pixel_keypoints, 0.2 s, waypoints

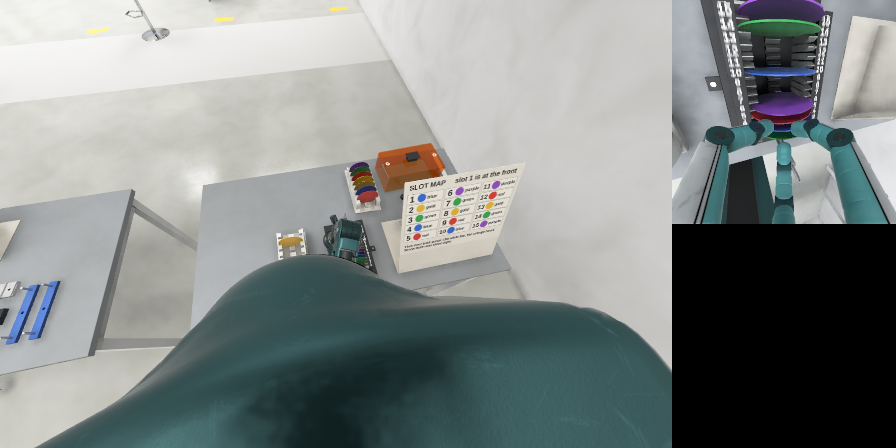R 49 108 831, 35 42 84, 89 15 -44, 24, tips 0 -23 152, 16 9 153, -17 10 152. Base. Camera 1719, 0 -45 -89

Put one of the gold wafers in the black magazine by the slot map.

R493517479502534479510537484t500504500i501500500m501500500
